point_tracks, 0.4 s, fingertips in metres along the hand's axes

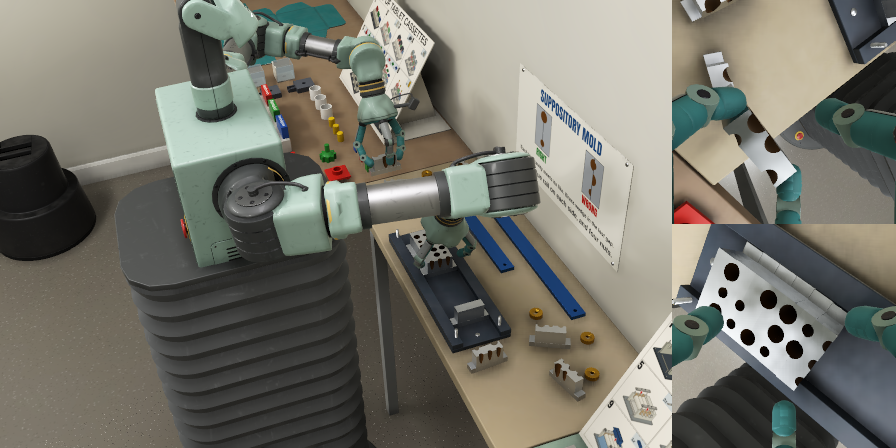R 212 47 1691, -4 44 90, 29 86 -42, 85, tips 0 -50 146, 43 26 147, -44 25 146. L 116 -153 1885, 21 95 22, 21 18 -96, 53, tips 0 31 145, 34 -15 146, -33 -15 146. Base. Camera 1164, -10 -79 -61
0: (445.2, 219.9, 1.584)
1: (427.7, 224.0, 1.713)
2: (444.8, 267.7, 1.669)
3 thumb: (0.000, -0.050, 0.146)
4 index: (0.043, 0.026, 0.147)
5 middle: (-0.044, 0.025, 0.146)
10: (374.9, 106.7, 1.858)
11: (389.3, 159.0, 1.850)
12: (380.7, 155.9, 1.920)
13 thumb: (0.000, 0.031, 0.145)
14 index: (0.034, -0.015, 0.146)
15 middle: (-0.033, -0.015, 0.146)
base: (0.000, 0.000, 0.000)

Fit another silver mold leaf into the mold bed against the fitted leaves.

0: (470.6, 237.7, 1.496)
1: (448.9, 242.1, 1.625)
2: (469.2, 288.2, 1.580)
4 index: (0.044, 0.026, 0.146)
5 middle: (-0.044, 0.026, 0.146)
10: (374.9, 106.5, 1.857)
11: (388.4, 158.6, 1.856)
12: (381.5, 156.0, 1.913)
13 thumb: (0.000, 0.030, 0.145)
14 index: (0.023, -0.013, 0.144)
15 middle: (-0.022, -0.013, 0.144)
